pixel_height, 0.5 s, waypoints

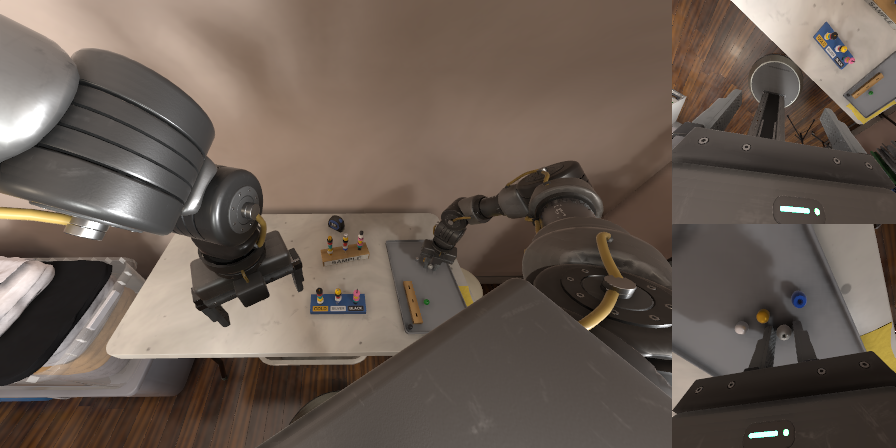R 368 762 484, 0 100 0, 93 0 -37, 26. L -117 350 160, 0 100 0, 88 0 47, 110. Base. Camera 780, 0 73 68, 100 0 0

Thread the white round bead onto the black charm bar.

R430263032501500500475 L262299430 B500500500
